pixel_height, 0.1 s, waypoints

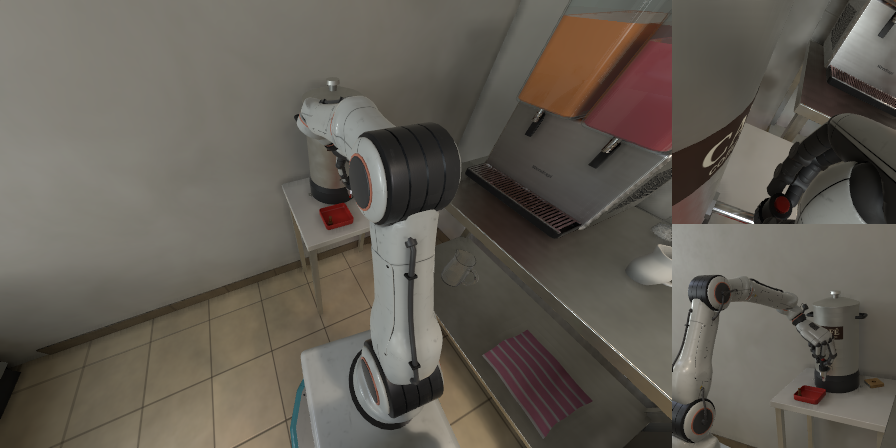R 58 503 686, -5 99 15, 97 2 25, 21, tips 22 45 177, 34 87 178, 9 87 177, -14 61 79, -31 59 72. Base. Camera 692, 0 74 67, 100 0 0

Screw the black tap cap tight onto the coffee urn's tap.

R350177187500498501487t500499500i500501500m500501500r501500500l501499501 B499501500
